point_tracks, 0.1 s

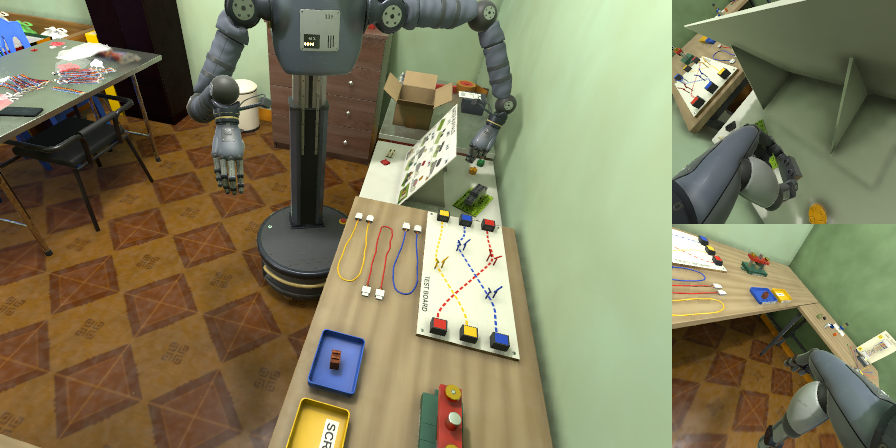R -263 -128 990, -7 74 67, 18 67 -72, 96, tips 15 -12 123, 21 106 124, 4 106 125, -13 107 122, -28 104 102. L 537 -267 1453, -1 57 82, 64 -63 44, 15, tips 15 -26 124, 15 -67 125, 6 -45 63, -10 -43 55, -22 -42 50. Base. Camera 845, 7 -74 -67
0: (232.4, 135.8, 0.910)
1: (237.9, 163.9, 1.032)
2: (237.4, 188.5, 0.948)
3: (0.015, -0.012, 0.123)
4: (0.021, 0.106, 0.124)
5: (0.004, 0.106, 0.125)
6: (-0.013, 0.107, 0.122)
7: (-0.028, 0.104, 0.102)
10: (480.7, 132.5, 1.354)
11: (472.4, 153.4, 1.461)
12: (468.3, 158.2, 1.445)
13: (0.015, -0.026, 0.124)
14: (0.015, -0.067, 0.125)
15: (0.006, -0.045, 0.063)
16: (-0.010, -0.043, 0.055)
17: (-0.022, -0.042, 0.050)
base: (0.000, 0.000, 0.000)

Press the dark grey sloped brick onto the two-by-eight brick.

0: (232.3, 135.8, 0.910)
1: (237.9, 163.9, 1.032)
2: (237.4, 188.6, 0.948)
10: (485.4, 134.3, 1.334)
11: (473.9, 156.3, 1.438)
12: (472.6, 159.4, 1.427)
13: (0.016, -0.041, 0.120)
14: (0.017, -0.053, 0.121)
17: (-0.021, -0.042, 0.051)
